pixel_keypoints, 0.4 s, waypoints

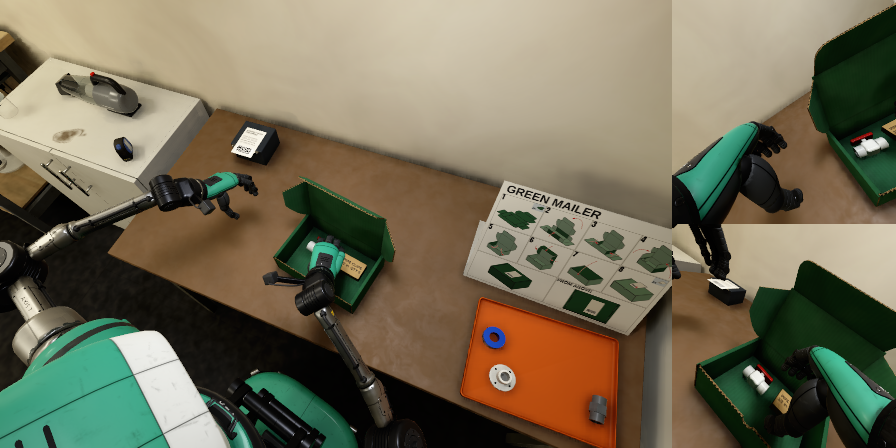R -41 97 970, -5 26 97, 24 -94 26, 68, tips 15 5 124, 21 88 125, 4 89 125, -13 89 122, -28 91 109. L -244 -55 1001, 31 47 83, -52 81 -26, 63, tips 15 -8 124, 21 -86 125, 4 -86 125, -13 -86 122, -27 -88 109. Base. Camera 1027, -7 -48 -87

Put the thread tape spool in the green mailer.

R512564468515614456507559474t500500500i500500501m500500500r500501500l500500500 L383430500398488499418447501t500499500i500500500m500500500r500500500l500501500 B500500500
